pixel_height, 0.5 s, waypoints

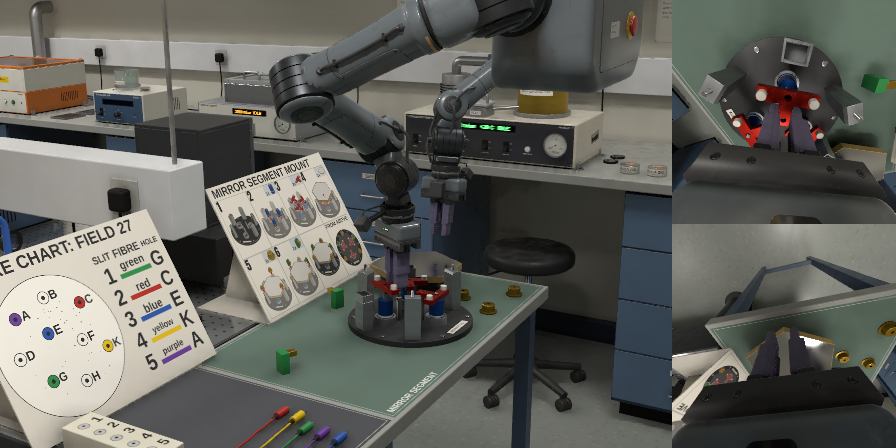R 233 601 2039, -9 98 -15, 85 0 -53, 18. L 108 597 1682, 0 100 0, -47 0 88, 17. Base. Camera 695, -1 27 96, 100 2 0

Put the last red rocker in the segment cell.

R439229094 L396286083500500500483 B500500500
